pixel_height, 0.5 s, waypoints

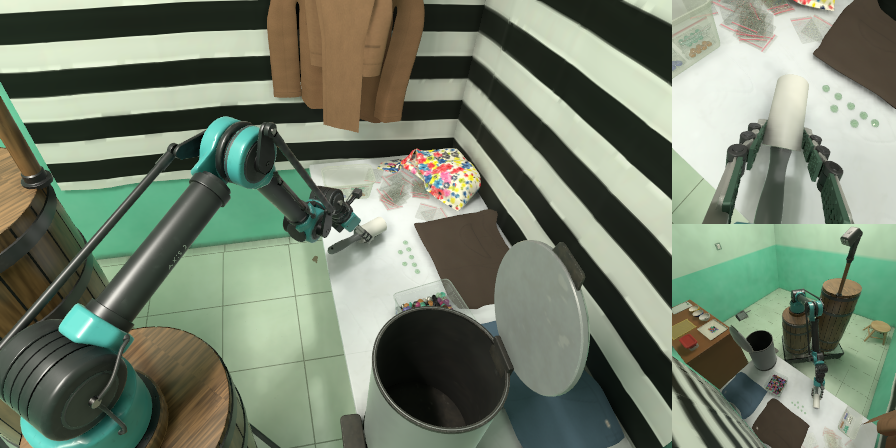R 91 1042 1008, 44 84 33, 61 0 -80, 50. Camera 1104, 0 71 71, 100 -1 0

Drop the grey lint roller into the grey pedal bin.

R372236192486490514488
